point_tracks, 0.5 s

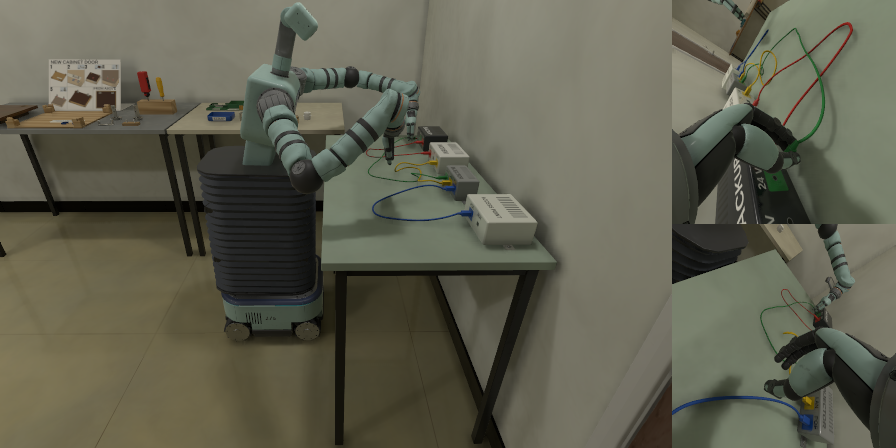R 163 -198 1159, 10 87 48, 13 -49 86, 26, tips 13 20 105, 20 58 105, 5 59 106. L 327 -380 1677, 11 87 48, 6 -49 87, 6, tips 12 -26 105, 20 -45 105, 6 -46 105. Base. Camera 1343, 0 -87 -50
0: (387.5, 118.2, 1.101)
1: (388.6, 160.4, 1.139)
2: (388.6, 155.2, 1.179)
3: (0.013, 0.020, 0.105)
4: (0.020, 0.058, 0.105)
5: (0.005, 0.059, 0.106)
10: (408.7, 108.9, 1.619)
11: (409.0, 135.7, 1.688)
12: (409.6, 137.4, 1.665)
13: (0.012, -0.026, 0.105)
14: (0.020, -0.045, 0.105)
15: (0.006, -0.046, 0.105)
base: (0.000, 0.000, 0.000)

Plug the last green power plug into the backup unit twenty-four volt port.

0: (387.5, 118.2, 1.101)
1: (388.6, 160.5, 1.139)
2: (388.7, 155.3, 1.179)
10: (410.8, 110.2, 1.626)
11: (412.2, 136.8, 1.692)
12: (412.7, 138.2, 1.675)
13: (0.011, -0.038, 0.101)
14: (0.019, -0.041, 0.104)
15: (0.005, -0.039, 0.102)
